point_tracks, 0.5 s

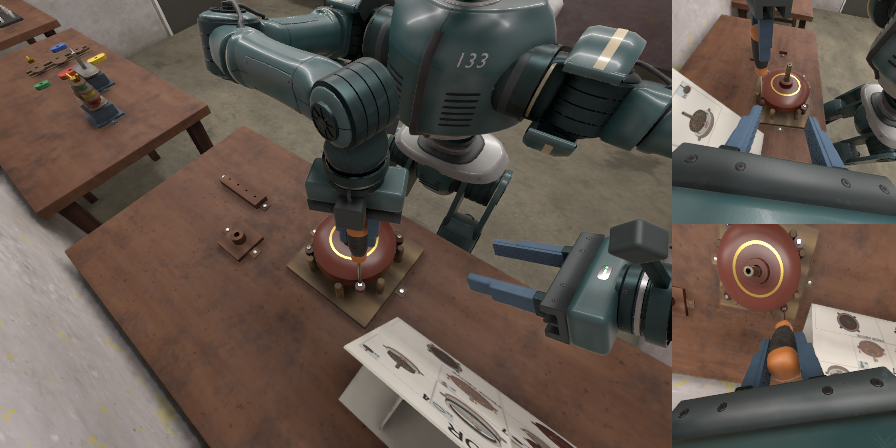R 32 15 439, 8 57 81, 97 16 -20, 29. L 190 51 374, -59 -12 80, 68 -59 42, 54. Base. Camera 623, -8 -57 -82
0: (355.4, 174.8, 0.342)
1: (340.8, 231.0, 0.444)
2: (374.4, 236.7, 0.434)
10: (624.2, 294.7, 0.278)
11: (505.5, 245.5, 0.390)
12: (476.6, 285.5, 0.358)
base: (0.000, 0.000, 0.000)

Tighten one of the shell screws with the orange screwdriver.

0: (355.9, 181.1, 0.350)
1: (352.1, 233.8, 0.452)
2: (362.9, 241.2, 0.444)
10: (624.7, 294.8, 0.278)
11: (505.7, 245.5, 0.389)
12: (476.8, 285.5, 0.358)
